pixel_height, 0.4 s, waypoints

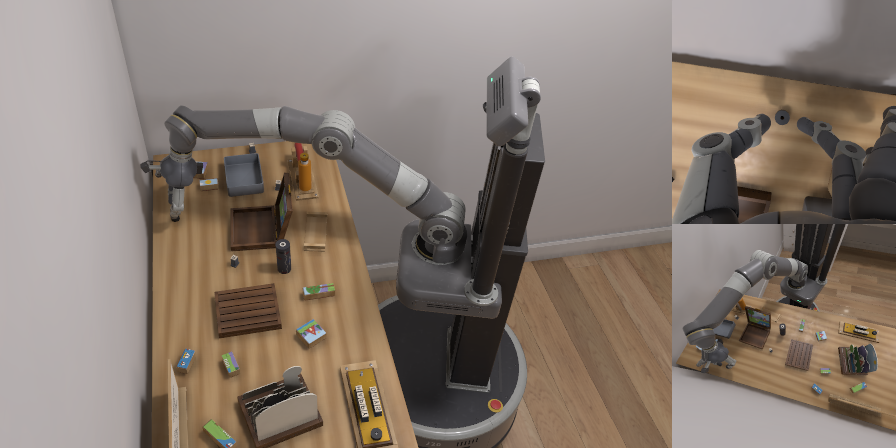R -456 1374 1456, -25 97 -7, -27 0 96, 35, tips 0 -30 176, 30 124 157, 0 28 178, -30 125 157. Base. Camera 1433, 1 71 71, 100 -1 0

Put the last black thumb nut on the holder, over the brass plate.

R175213022500499500498t500500500i500500500m500500500r500500500 B500500500
